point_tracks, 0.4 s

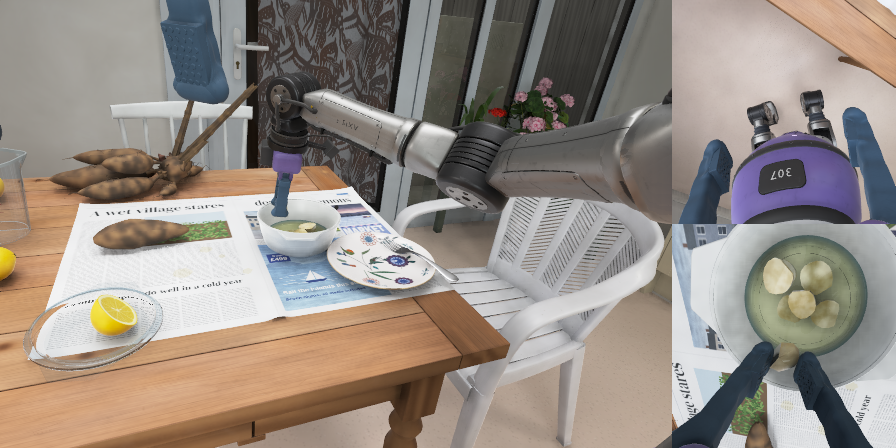R -105 -37 805, -18 82 55, 13 57 -81, 21. L -95 -56 179, -9 89 44, 41 -37 83, 100. Camera 414, 9 -89 -44
0: (286.8, 144.8, 0.740)
1: (278.9, 197.5, 0.822)
2: (279.3, 209.2, 0.789)
10: (46.6, -331.3, 0.126)
11: (202.7, 76.8, 0.229)
12: (-62.1, 111.9, 0.129)

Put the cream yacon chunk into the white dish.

0: (279.1, 161.3, 0.763)
1: (275.5, 217.2, 0.831)
2: (278.9, 225.8, 0.801)
10: (46.2, -331.8, 0.126)
11: (202.6, 76.7, 0.229)
12: (-62.4, 111.9, 0.129)
